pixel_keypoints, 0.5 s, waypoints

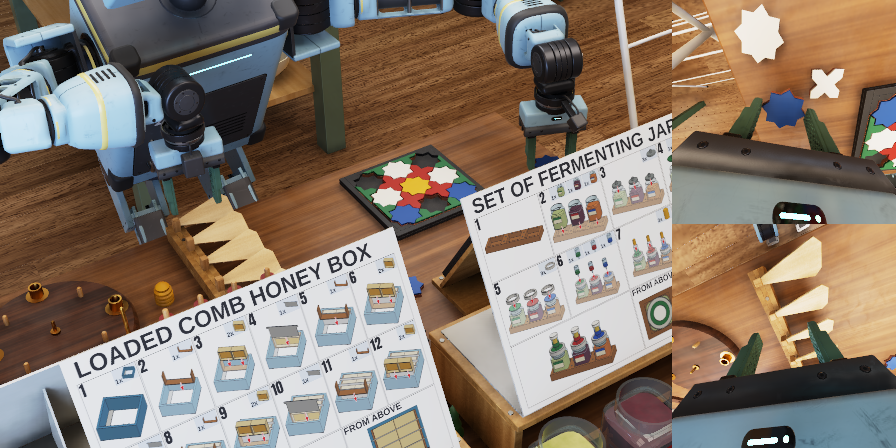R -235 -39 1701, 5 79 62, 92 -27 27, 64. L 393 -117 1871, 8 78 62, -99 12 -3, 59. Base. Camera 1132, -6 -79 -62

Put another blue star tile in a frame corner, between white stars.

R349374500 L611297524591378528630381519 B500500500
